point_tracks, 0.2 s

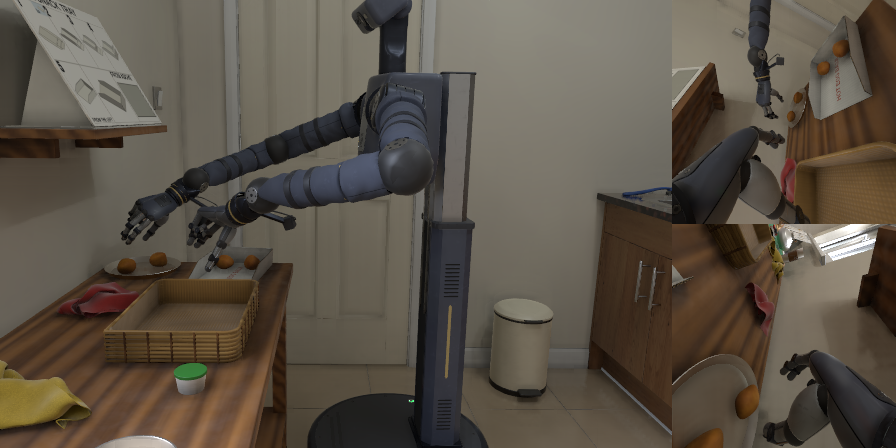R -531 36 1453, -64 75 17, -24 2 -97, 69, tips 15 4 124, 24 89 125, 7 89 125, -10 40 66, -22 39 59. L -293 65 1188, -57 81 9, 46 41 -78, 96, tips 15 12 123, 24 -105 124, 6 -106 126, -10 -40 67, -21 -39 60. Base. Camera 430, 1 -98 -20
0: (162.8, 202.5, 1.433)
1: (145.9, 235.7, 1.497)
2: (126.2, 237.0, 1.410)
3: (0.015, 0.004, 0.124)
4: (0.024, 0.089, 0.125)
5: (0.007, 0.089, 0.125)
6: (-0.010, 0.040, 0.066)
7: (-0.022, 0.039, 0.059)
10: (231.3, 207.8, 1.177)
11: (208.2, 265.2, 1.142)
12: (193.9, 241.0, 1.233)
13: (0.015, 0.012, 0.123)
14: (0.024, -0.105, 0.124)
15: (0.006, -0.106, 0.126)
16: (-0.010, -0.040, 0.067)
17: (-0.021, -0.039, 0.060)
base: (0.000, 0.000, 0.000)

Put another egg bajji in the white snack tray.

0: (158.7, 202.8, 1.433)
1: (141.5, 235.7, 1.496)
2: (121.6, 237.1, 1.409)
6: (-0.010, 0.040, 0.065)
7: (-0.022, 0.039, 0.058)
10: (231.4, 207.7, 1.177)
11: (208.3, 265.2, 1.142)
12: (194.0, 240.9, 1.233)
13: (0.015, 0.013, 0.123)
14: (0.024, -0.106, 0.124)
15: (0.006, -0.107, 0.126)
16: (-0.010, -0.040, 0.066)
17: (-0.022, -0.039, 0.061)
